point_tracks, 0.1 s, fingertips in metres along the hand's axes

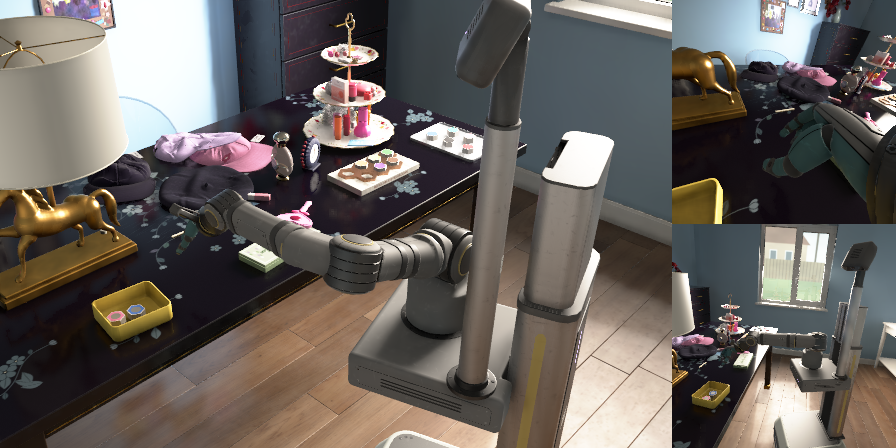R -325 39 1642, -58 68 45, 4 -52 85, 25, tips 12 13 105, 13 65 106, 5 36 63. Base. Camera 988, 0 -86 -52
0: (210.5, 202.1, 1.588)
1: (179.6, 247.2, 1.623)
2: (184.0, 235.7, 1.661)
3 thumb: (0.012, 0.013, 0.105)
4 index: (0.013, 0.065, 0.106)
5 middle: (0.005, 0.036, 0.063)
base: (0.000, 0.000, 0.000)

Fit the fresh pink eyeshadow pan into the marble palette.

0: (234.1, 188.7, 1.624)
1: (200.9, 229.0, 1.666)
2: (207.3, 218.2, 1.704)
4 index: (0.013, 0.064, 0.106)
5 middle: (0.005, 0.036, 0.062)
